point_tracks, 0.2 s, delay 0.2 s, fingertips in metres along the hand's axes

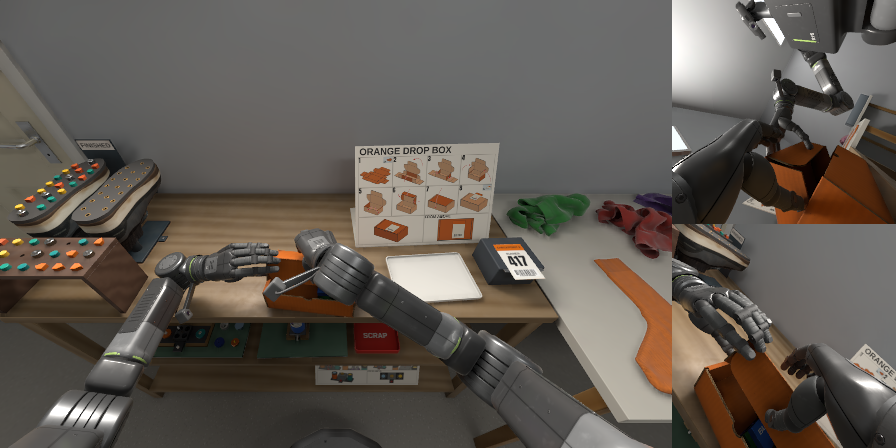R -64 89 590, -12 50 86, -37 -82 43, 63, tips 15 8 124, 21 85 126, 4 85 125, -12 86 122, -28 87 109. L -153 107 592, 92 8 38, -39 33 86, 91, tips 12 3 125, 21 -103 125, 4 -103 125, -12 -104 122, -28 -103 103. Base. Head 0 42. Camera 1409, 0 -73 -69
0: (308.8, 238.1, 0.487)
1: (313.0, 278.4, 0.572)
2: (301.4, 246.2, 0.608)
3 thumb: (0.015, 0.008, 0.124)
4 index: (0.021, 0.085, 0.126)
5 middle: (0.004, 0.085, 0.125)
6 ring: (-0.012, 0.086, 0.122)
7 little: (-0.028, 0.087, 0.109)
10: (210.0, 269.2, 0.545)
11: (264.2, 273.8, 0.639)
12: (272.4, 265.1, 0.544)
13 thumb: (0.012, 0.003, 0.125)
14 index: (0.021, -0.103, 0.125)
15 middle: (0.004, -0.103, 0.125)
16 ring: (-0.012, -0.104, 0.122)
17 little: (-0.028, -0.103, 0.103)
base: (0.000, 0.000, 0.000)
head: (0.002, 0.731)

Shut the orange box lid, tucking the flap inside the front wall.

0: (307.1, 241.8, 0.503)
1: (312.6, 282.9, 0.582)
2: (301.3, 253.1, 0.621)
3 thumb: (0.015, 0.010, 0.124)
4 index: (0.021, 0.085, 0.125)
10: (211.8, 271.6, 0.551)
11: (265.1, 276.9, 0.646)
12: (273.8, 267.3, 0.547)
13 thumb: (0.020, 0.011, 0.123)
